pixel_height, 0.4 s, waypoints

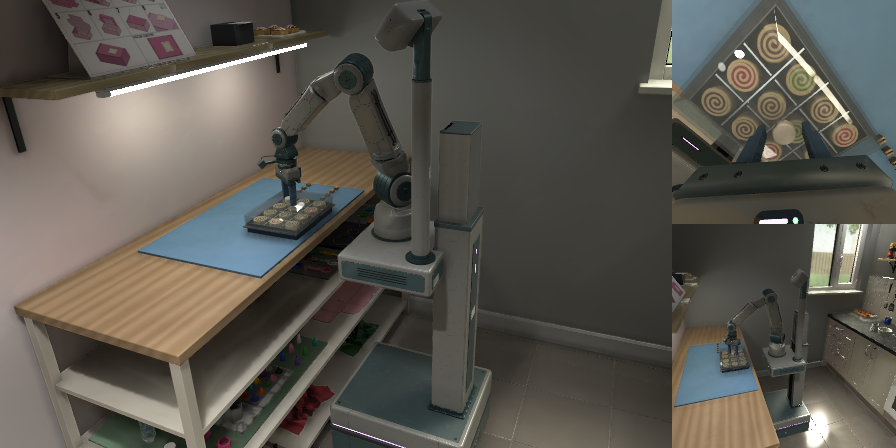R -199 689 1790, -1 100 0, -47 -1 88, 50. Base. Camera 781, -2 40 91, 100 6 0

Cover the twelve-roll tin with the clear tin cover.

R287184147500500500500 B500500500
